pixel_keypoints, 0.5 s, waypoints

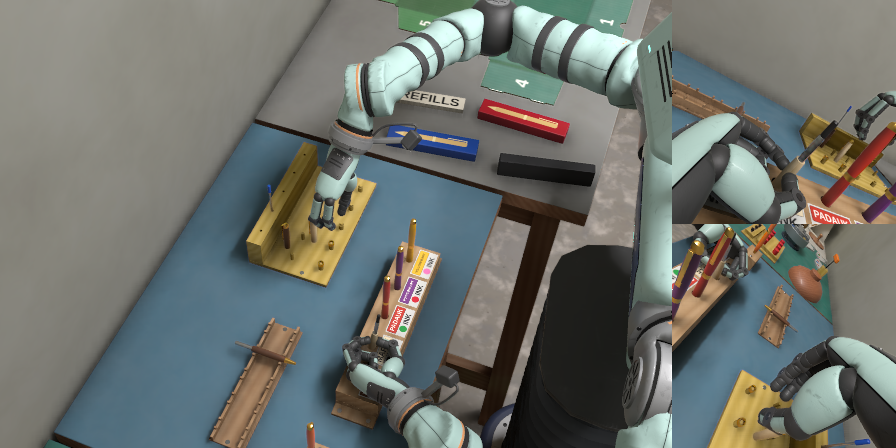R -1 -12 1340, 0 62 79, -61 63 -49, 17, tips 13 24 105, 18 54 106, 4 54 105. L 52 160 1259, 7 -62 78, 100 3 -6, 0, tips 15 -30 90, 16 -48 91, 5 -37 54. Base. Camera 1999, 0 -62 -78

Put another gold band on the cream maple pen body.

R496433530505495529489522528t500500500i500500500m500500501 L534767500542667500531668500t500498499i500504497m500500500 B500500500
